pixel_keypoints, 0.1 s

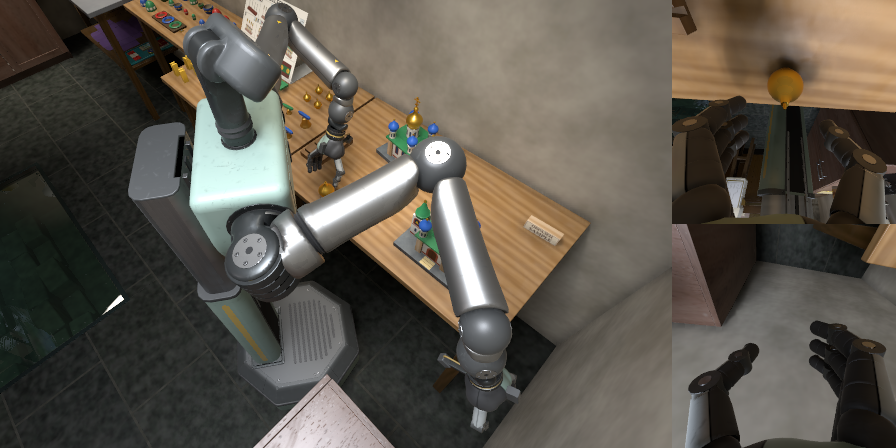R 316 370 772, 34 68 65, 55 -71 45, 59, tips 0 -39 145, 23 38 146, 0 38 147, -23 38 147. L -37 -167 1283, -22 74 63, 68 58 -44, 84, tips 0 52 145, 23 -50 146, 0 -50 147, -23 -51 147. Base. Camera 1865, -5 -56 -82

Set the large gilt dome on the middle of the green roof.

R648733500644797498659740502t500500500i500500500m500501499r500500500 L496380502498437504479416500t500497500i500502500m500502500r500501500 B500500500
